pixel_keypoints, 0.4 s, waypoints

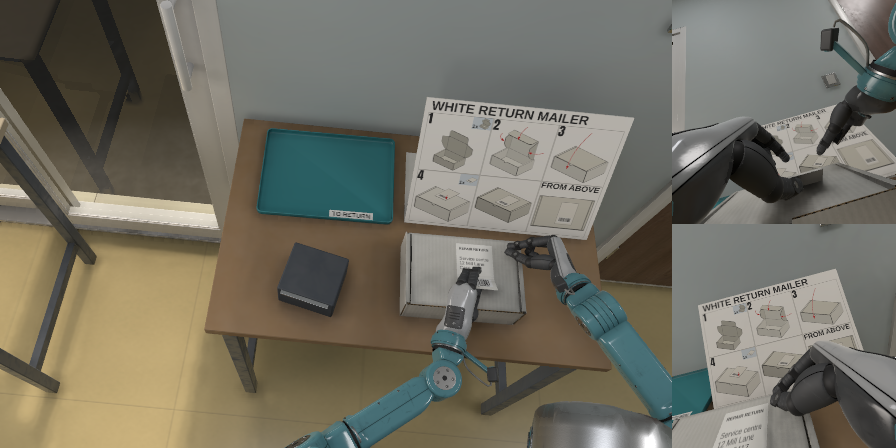R 360 50 1201, -75 -11 65, 47 -77 42, 0, tips 14 39 125, 18 50 125, 6 43 71. L 280 115 1173, 47 -38 80, 10 92 38, 16, tips 15 -25 125, 16 -69 126, 6 -44 74. Base. Camera 1997, 6 -45 -89

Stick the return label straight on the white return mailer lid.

R730548502t500505498i500499499m500500499 L621629500639598501639570499t501500500i500500500m500500500 B500500500
